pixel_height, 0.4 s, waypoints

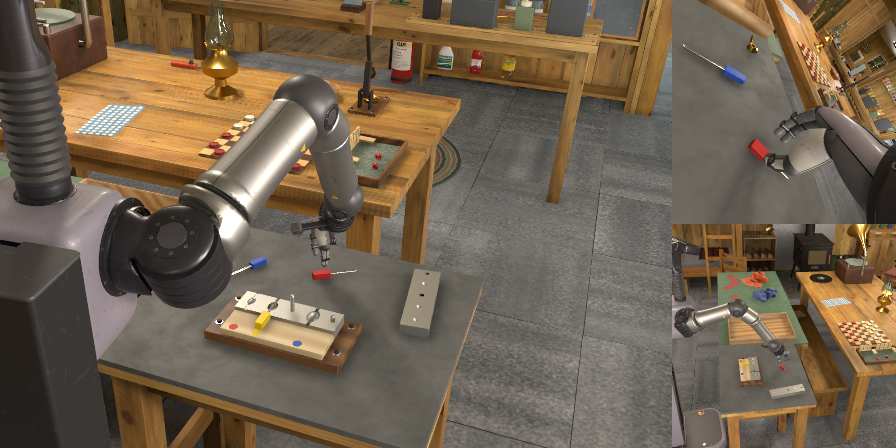R -4 764 1222, 0 100 0, -24 0 97, 26, tips 12 20 104, 20 59 105, 5 58 105, -8 33 55. Base. Camera 816, 2 49 87, 100 -3 0

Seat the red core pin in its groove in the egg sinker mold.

R321269019500499499496t500504500i500496500m500496500r500500500 B500500500
